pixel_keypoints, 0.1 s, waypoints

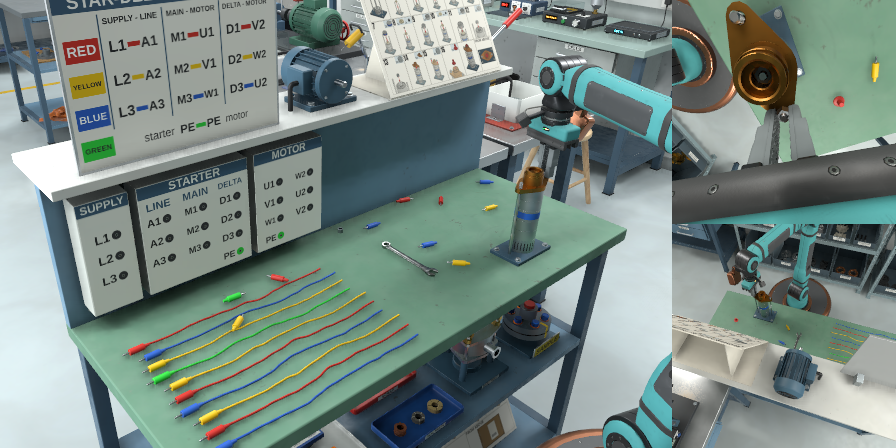R 488 -124 1502, -1 87 49, -51 -42 75, 12. Base. Camera 811, 2 -87 -48

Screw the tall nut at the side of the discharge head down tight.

R716346500705422501708416498 B500500500
